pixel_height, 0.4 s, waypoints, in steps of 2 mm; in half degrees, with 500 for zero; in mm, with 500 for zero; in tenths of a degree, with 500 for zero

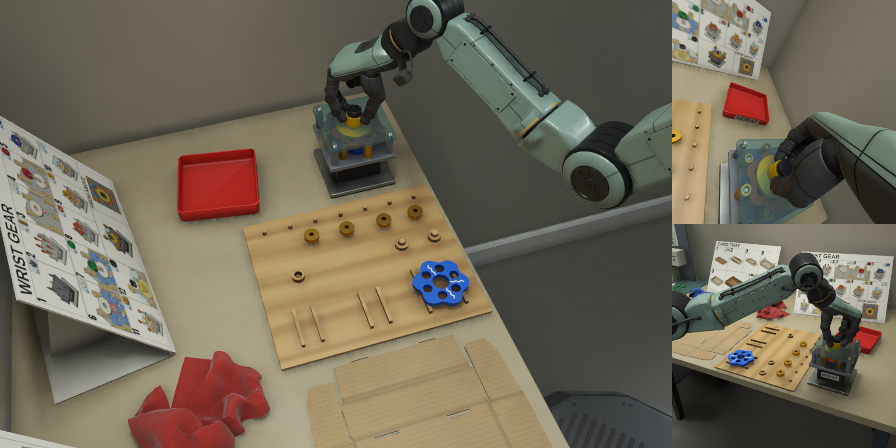R 19 823 935, 0 100 0, -91 0 42, 19, tips 20 36 148, 31 75 149, 8 73 150, -14 52 67. Base. Camera 1786, -1 77 63, 100 2 0

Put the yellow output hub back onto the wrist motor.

R354111482500492500485t502528490i497485495m499485493r500499500 B500500500
